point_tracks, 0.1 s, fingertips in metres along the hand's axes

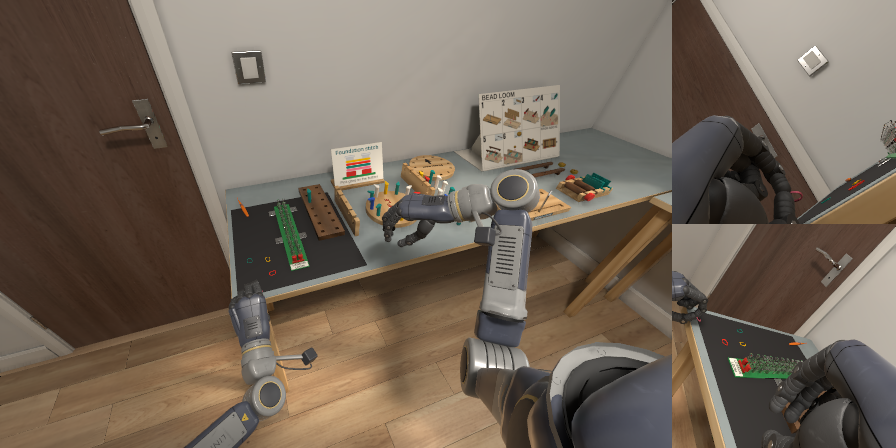R 132 32 614, -32 63 71, -87 -49 4, 14, tips 15 32 124, 21 62 126, 3 62 125, -13 62 122, -27 64 110. L -195 164 687, -29 -27 92, 12 94 32, 0, tips 18 -40 106, 19 -50 108, 7 -44 71, -10 -40 63, -21 -40 57. Base. Camera 597, 0 -76 -65
0: (425.4, 199.9, 0.529)
1: (402.1, 241.4, 0.613)
2: (388.3, 233.7, 0.614)
3 thumb: (0.015, 0.032, 0.124)
4 index: (0.021, 0.062, 0.126)
5 middle: (0.003, 0.062, 0.125)
6 ring: (-0.013, 0.062, 0.122)
7 little: (-0.027, 0.064, 0.110)
10: (257.0, 318.8, 0.577)
11: (256.4, 293.6, 0.690)
12: (254.7, 286.5, 0.684)
13 thumb: (0.018, -0.040, 0.106)
14 index: (0.019, -0.050, 0.108)
15 middle: (0.007, -0.044, 0.071)
16 ring: (-0.010, -0.040, 0.063)
17 little: (-0.021, -0.040, 0.057)
base: (0.000, 0.000, 0.000)

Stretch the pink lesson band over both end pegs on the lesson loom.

3 thumb: (0.015, 0.033, 0.124)
4 index: (0.021, 0.061, 0.126)
5 middle: (0.003, 0.061, 0.125)
7 little: (-0.027, 0.063, 0.109)
10: (262.0, 298.8, 0.578)
11: (263.5, 283.7, 0.696)
12: (262.0, 276.0, 0.692)
13 thumb: (0.018, -0.046, 0.103)
14 index: (0.020, -0.044, 0.104)
15 middle: (0.007, -0.044, 0.069)
16 ring: (-0.010, -0.040, 0.060)
17 little: (-0.020, -0.040, 0.055)
